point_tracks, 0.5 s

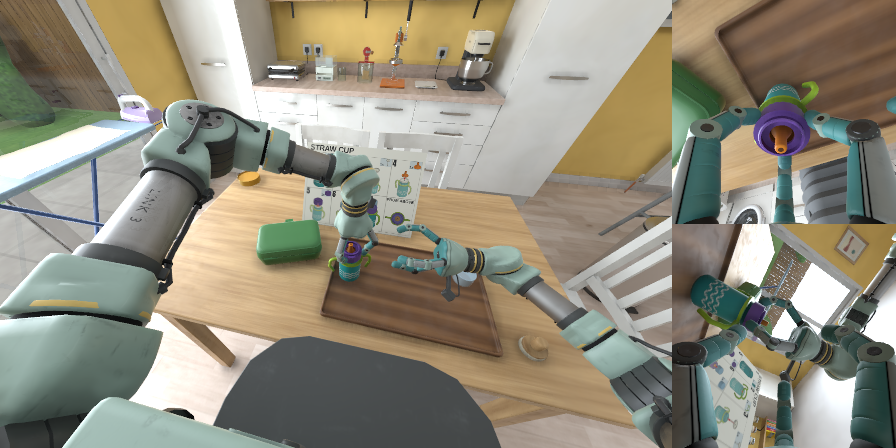R 163 69 563, -98 -12 13, 0 -72 -69, 93, tips 0 -55 146, 47 27 147, -47 27 147. L 44 74 632, 0 73 69, 99 8 -8, 55, tips 0 34 145, 33 -18 146, -31 -17 145. Base. Camera 610, 0 -73 -69
0: (450.2, 256.8, 0.548)
1: (395.9, 263.8, 0.602)
2: (404.8, 234.9, 0.524)
3: (0.000, -0.055, 0.146)
4: (0.047, 0.027, 0.147)
5: (-0.047, 0.027, 0.147)
10: (352.8, 217.8, 0.549)
11: (363.9, 250.6, 0.629)
12: (337.3, 248.2, 0.635)
13: (0.000, 0.034, 0.145)
14: (0.033, -0.018, 0.146)
15: (-0.031, -0.017, 0.145)
base: (0.000, 0.000, 0.000)

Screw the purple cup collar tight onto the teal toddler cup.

0: (450.1, 256.8, 0.548)
1: (395.9, 263.8, 0.602)
2: (404.8, 234.8, 0.524)
3: (0.000, -0.054, 0.146)
4: (0.048, 0.027, 0.147)
10: (352.1, 219.3, 0.552)
11: (352.5, 259.0, 0.613)
12: (347.4, 242.8, 0.656)
13: (0.000, 0.009, 0.135)
14: (0.002, 0.000, 0.131)
15: (0.002, -0.001, 0.130)
